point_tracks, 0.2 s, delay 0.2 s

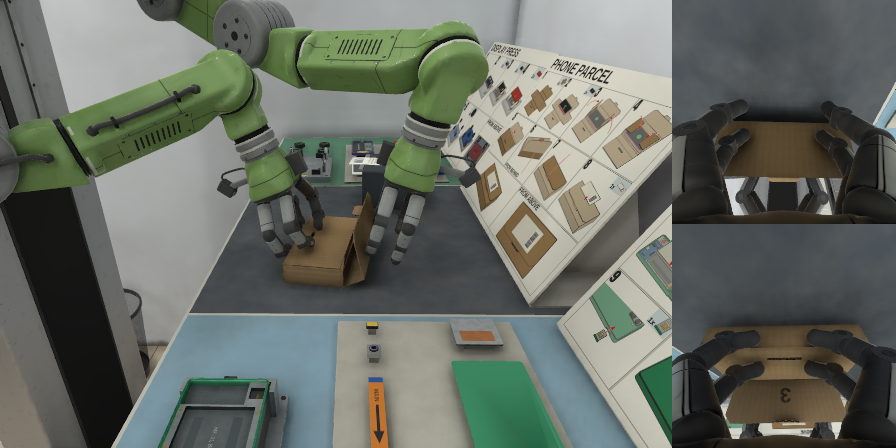R -46 27 691, 41 86 32, 18 -42 89, 43, tips 19 -29 131, 18 29 130, -18 29 131, -18 -29 131. L 76 18 663, -25 86 45, -18 42 -89, 76, tips 19 46 147, 18 -46 146, -18 -48 147, -18 46 146. Base. Camera 1160, -2 -91 -42
0: (270.1, 171.4, 0.653)
1: (300.1, 250.4, 0.664)
2: (309.9, 231.9, 0.719)
3: (0.019, -0.029, 0.131)
4: (0.018, 0.029, 0.130)
5: (-0.018, 0.029, 0.131)
6: (-0.018, -0.029, 0.131)
10: (413.3, 160.6, 0.608)
11: (383.7, 250.3, 0.620)
12: (388.8, 221.5, 0.705)
13: (0.019, 0.046, 0.147)
14: (0.018, -0.046, 0.146)
15: (-0.018, -0.048, 0.147)
16: (-0.018, 0.046, 0.146)
base: (0.000, 0.000, 0.000)

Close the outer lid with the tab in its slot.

0: (270.5, 173.7, 0.654)
1: (300.1, 252.6, 0.665)
2: (309.8, 234.0, 0.721)
3: (0.018, -0.030, 0.130)
5: (-0.018, 0.033, 0.133)
6: (-0.018, -0.030, 0.132)
10: (412.2, 161.1, 0.608)
11: (381.6, 250.5, 0.620)
12: (386.5, 221.5, 0.705)
15: (-0.018, -0.045, 0.147)
